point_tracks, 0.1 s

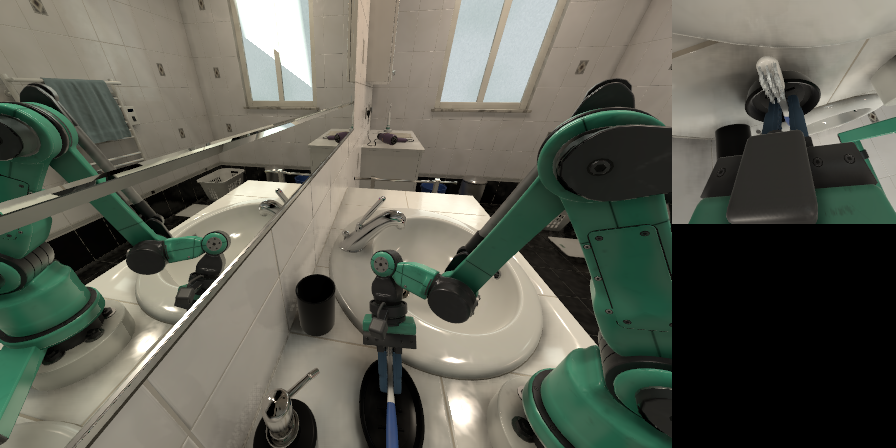R 83 241 342, 2 100 -7, 97 -3 -23, 9. Camera 411, 0 -86 -51
0: (386.9, 300.2, 0.351)
1: (379.8, 379.2, 0.346)
2: (399.2, 381.7, 0.339)

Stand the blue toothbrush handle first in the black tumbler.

0: (388.2, 291.6, 0.343)
1: (383.3, 372.7, 0.336)
2: (397.1, 374.5, 0.332)
